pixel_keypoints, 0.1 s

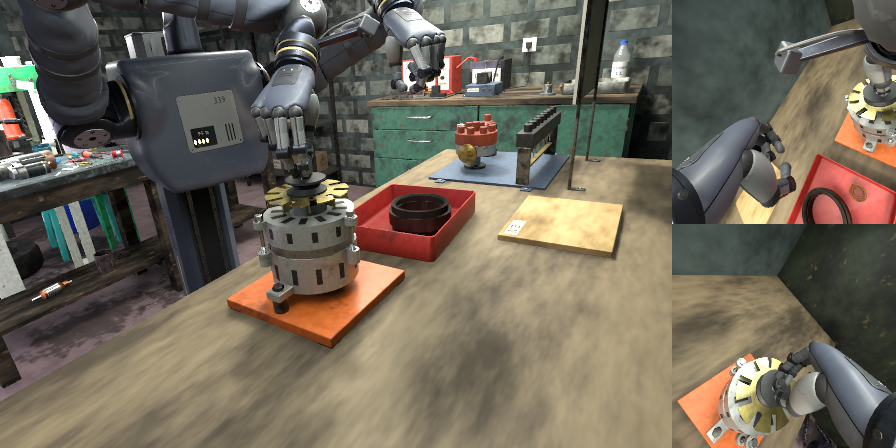R -45 -80 585, 10 93 36, -28 38 -88, 12, tips 12 32 124, 24 60 126, 6 58 125, -10 41 57, -21 40 52. L 120 -208 683, 9 93 37, -40 -30 87, 7, tips 18 -32 107, 18 -63 108, 6 -43 74, -10 -40 66, -21 -39 60. Camera 345, -9 -92 -37

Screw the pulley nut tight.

R456277498472408503463418496t501497500i500503500m500501500r501499501l500500501 L570186499569307496576308502t500500500i500500500m500500500r500500500l501500499
